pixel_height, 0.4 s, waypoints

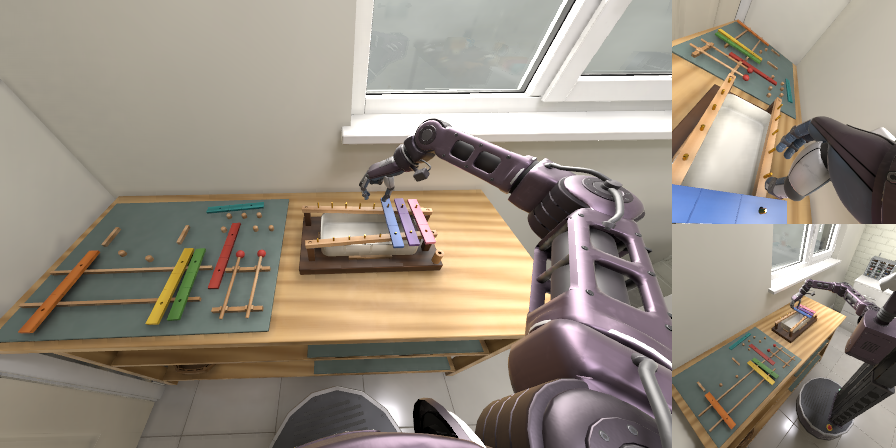R 106 394 466, -1 100 -1, -94 -1 33, 33, tips 12 17 105, 20 62 105, 5 62 105, -8 34 52, -18 33 48. Base. Head -13 47. Camera 550, 0 73 68, 100 0 0

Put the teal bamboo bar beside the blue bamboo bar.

R353190131501554499501t500500500i500500500m500500500r500500503l500500501 B500500500 E500500
